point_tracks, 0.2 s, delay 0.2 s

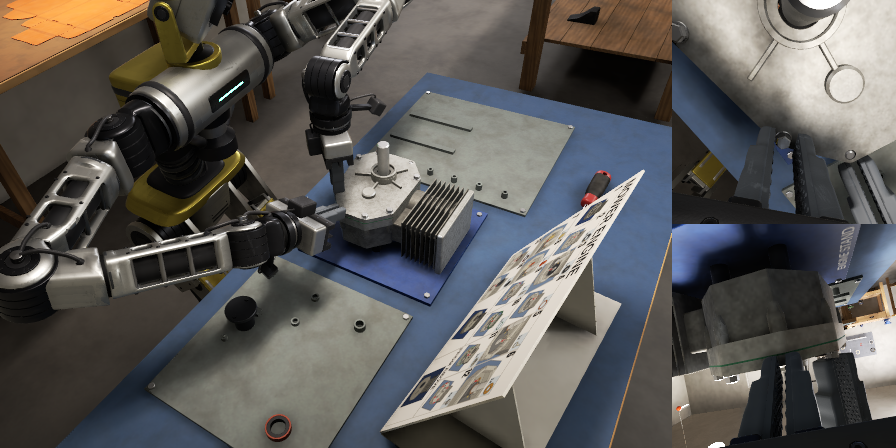R 0 -20 961, 63 -24 74, -76 -41 51, 5. L 2 -77 1002, 8 73 68, 19 66 -73, 16. Base. Camera 1577, -7 -73 -68
0: (287.2, 228.4, 0.872)
1: (340.3, 214.1, 0.954)
2: (329.5, 208.5, 0.967)
10: (330.9, 125.0, 0.920)
11: (338.2, 186.9, 0.989)
12: (334.4, 175.1, 1.015)
base: (0.000, 0.000, 0.000)

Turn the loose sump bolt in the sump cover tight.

0: (288.2, 227.7, 0.875)
1: (341.3, 213.7, 0.957)
2: (329.4, 207.6, 0.971)
10: (331.0, 125.0, 0.920)
11: (337.2, 184.1, 0.995)
12: (335.4, 177.4, 1.009)
